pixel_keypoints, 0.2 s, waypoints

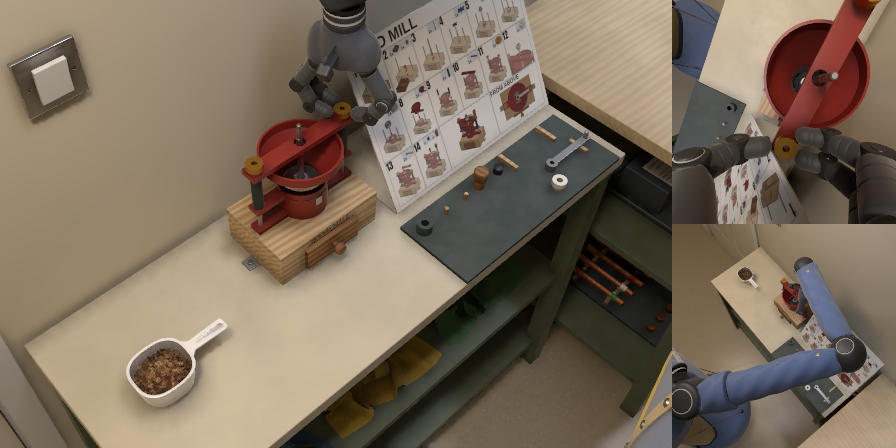R 11 -173 1274, 0 63 78, -91 -33 27, 26, tips 0 -26 158, 15 22 160, -15 23 160. Base. Camera 1095, 0 -63 -78

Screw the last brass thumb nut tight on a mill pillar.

R507243501522334505491333496t500500500i500502500m500501500 B500500500
